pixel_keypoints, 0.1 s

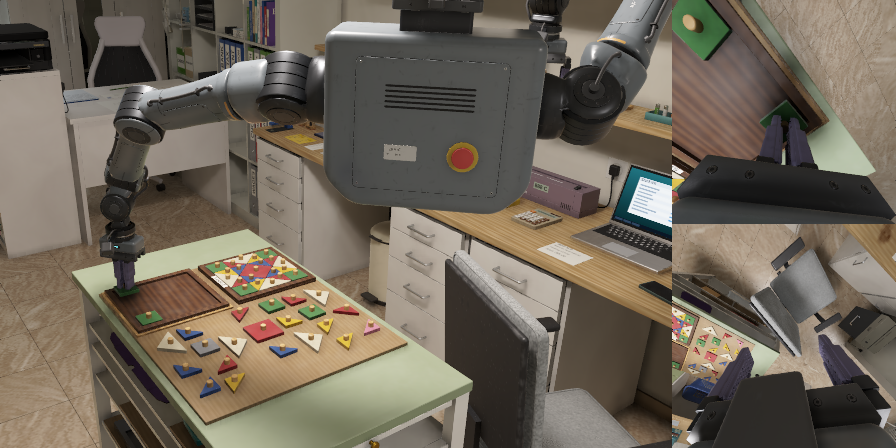R 452 -293 1590, -2 92 39, 99 9 -15, 94. L -518 143 1735, -3 92 39, -97 -12 22, 11. Base. Camera 866, 2 -92 -39

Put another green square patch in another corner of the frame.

R705224500 L286522501286587500294589502 B500500500
